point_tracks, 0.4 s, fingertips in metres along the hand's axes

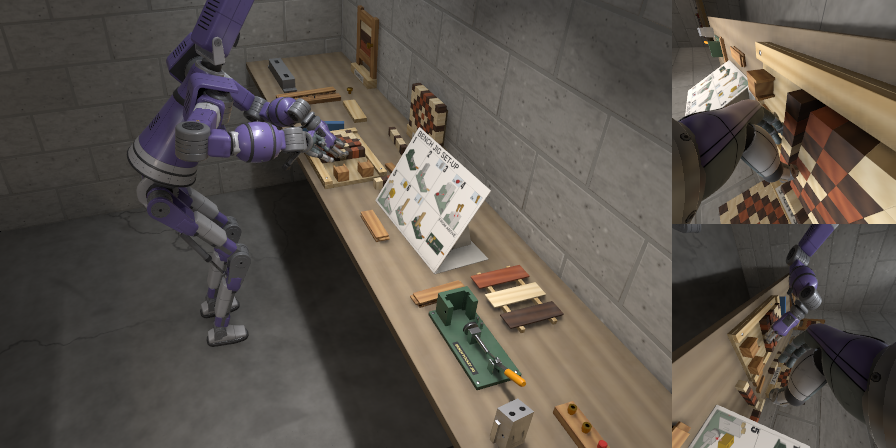R -29 -227 1895, 74 34 58, -34 -56 76, 44, tips 15 17 125, 24 76 125, 6 76 125, -10 40 66. L 22 -292 2228, 71 22 67, -30 -76 57, 44, tips 15 -18 124, 24 -77 126, 6 -76 126, -10 -40 66. Base. Camera 1966, 0 -81 -59
0: (297.9, 138.6, 1.825)
1: (329.4, 158.6, 1.870)
2: (323.2, 149.6, 1.919)
3 thumb: (0.015, 0.017, 0.125)
4 index: (0.024, 0.076, 0.125)
5 middle: (0.006, 0.076, 0.125)
6 ring: (-0.010, 0.040, 0.066)
10: (318.2, 137.7, 2.147)
11: (338.1, 142.1, 2.246)
12: (343.2, 153.4, 2.210)
13 thumb: (0.015, -0.018, 0.124)
14 index: (0.024, -0.077, 0.126)
15 middle: (0.006, -0.076, 0.126)
16 ring: (-0.010, -0.040, 0.066)
base: (0.000, 0.000, 0.000)

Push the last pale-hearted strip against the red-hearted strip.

0: (298.0, 138.5, 1.825)
1: (329.5, 158.6, 1.870)
2: (323.2, 149.5, 1.919)
4 index: (0.024, 0.075, 0.125)
6 ring: (-0.010, 0.040, 0.065)
10: (316.8, 135.6, 2.161)
11: (336.6, 140.0, 2.260)
12: (341.7, 151.2, 2.223)
14 index: (0.024, -0.076, 0.126)
